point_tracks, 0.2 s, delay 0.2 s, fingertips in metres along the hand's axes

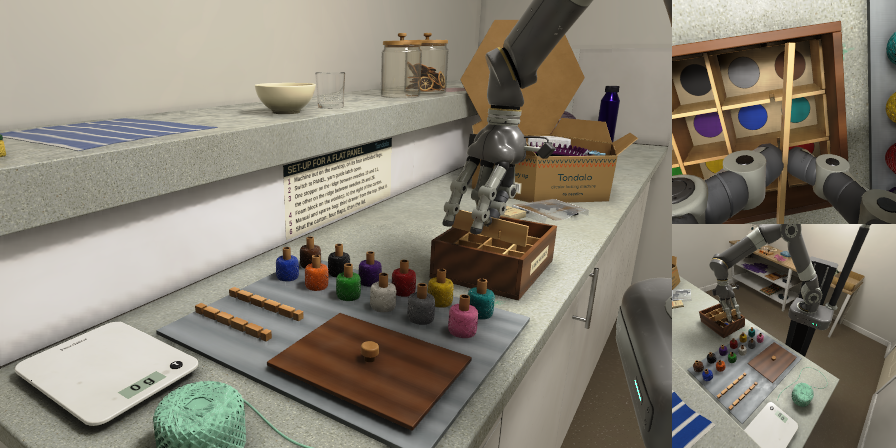R 303 -18 1020, -7 97 25, -73 12 -67, 0, tips 0 -12 175, 30 94 176, 0 10 177, -30 94 176. Base. Camera 442, -1 -95 -31
0: (497.7, 152.7, 0.990)
1: (491.6, 213.2, 1.026)
2: (486.2, 214.3, 1.013)
3 thumb: (0.000, -0.012, 0.175)
4 index: (0.030, 0.094, 0.176)
5 middle: (0.000, 0.010, 0.177)
6 ring: (-0.030, 0.094, 0.176)
base: (0.000, 0.000, 0.000)

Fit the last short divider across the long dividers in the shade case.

0: (494.6, 158.1, 0.990)
1: (490.5, 217.7, 1.031)
2: (485.0, 219.4, 1.017)
3 thumb: (0.000, -0.003, 0.172)
5 middle: (0.000, -0.004, 0.171)
base: (0.000, 0.000, -0.001)
